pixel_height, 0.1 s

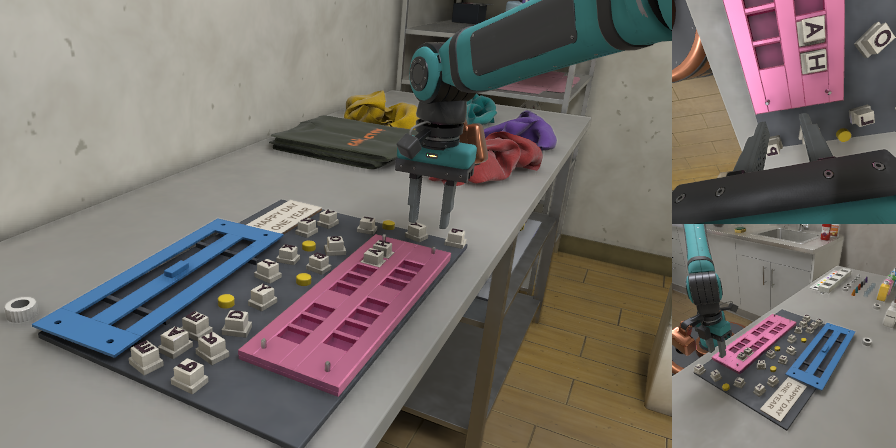R 160 364 877, -1 100 -1, -91 0 42, 39. Camera 437, 1 40 92, 100 -4 0

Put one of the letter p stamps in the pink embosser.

R454215061500497499500
